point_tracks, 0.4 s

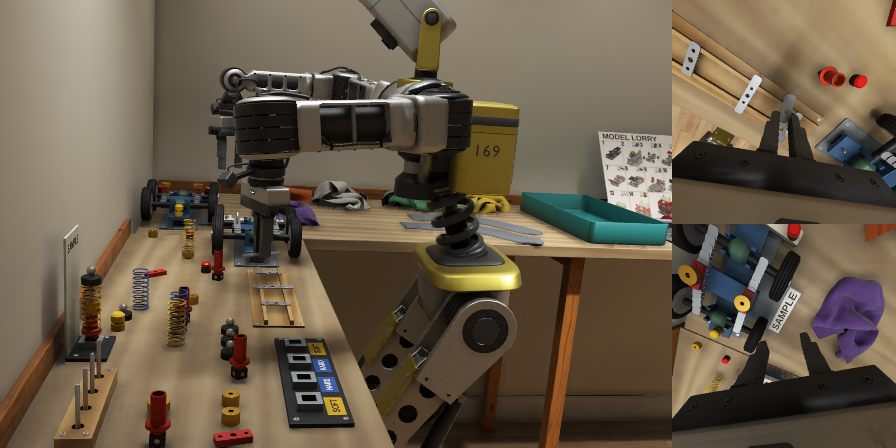R -267 -152 1765, -7 98 20, 63 -12 77, 44. L -135 46 1278, -7 98 20, -51 -21 83, 13. Base. Camera 384, 7 -98 -21
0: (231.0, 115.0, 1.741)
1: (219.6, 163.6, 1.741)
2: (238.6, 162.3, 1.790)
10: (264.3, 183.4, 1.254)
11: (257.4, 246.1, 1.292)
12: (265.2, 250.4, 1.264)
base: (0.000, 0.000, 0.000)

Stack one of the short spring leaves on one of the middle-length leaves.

0: (231.0, 114.9, 1.740)
1: (219.5, 163.4, 1.740)
2: (238.5, 162.2, 1.789)
10: (252.8, 161.8, 1.339)
11: (245.6, 222.1, 1.368)
12: (254.2, 223.7, 1.359)
